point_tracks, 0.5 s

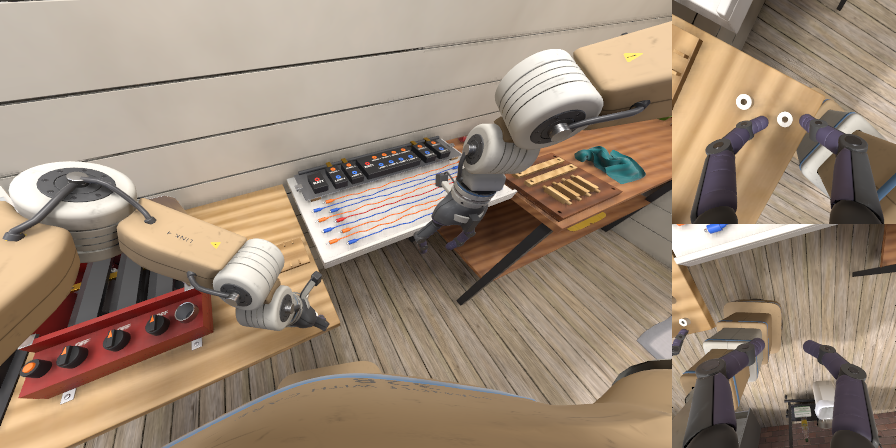R 220 49 486, 0 64 77, 99 -11 10, 45, tips 0 -31 146, 0 30 146. L -59 218 558, 21 39 90, 80 46 -38, 36, tips 0 26 146, 0 -26 147. Base. Camera 1455, 0 -64 -77
0: (460.4, 207.2, 0.394)
1: (422.2, 247.4, 0.483)
2: (450.4, 243.9, 0.489)
3: (0.000, -0.031, 0.146)
4: (0.000, 0.030, 0.146)
10: (293.1, 308.3, 0.450)
11: (319.8, 317.6, 0.547)
12: (302.8, 303.9, 0.569)
13: (0.000, 0.026, 0.146)
14: (0.000, -0.026, 0.147)
base: (0.000, 0.000, 0.000)

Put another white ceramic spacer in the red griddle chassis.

0: (460.2, 207.1, 0.394)
1: (422.1, 247.3, 0.483)
2: (450.3, 243.8, 0.489)
4: (0.000, 0.030, 0.147)
10: (294.7, 312.3, 0.467)
11: (320.4, 320.7, 0.563)
12: (303.8, 307.3, 0.585)
13: (0.000, 0.026, 0.147)
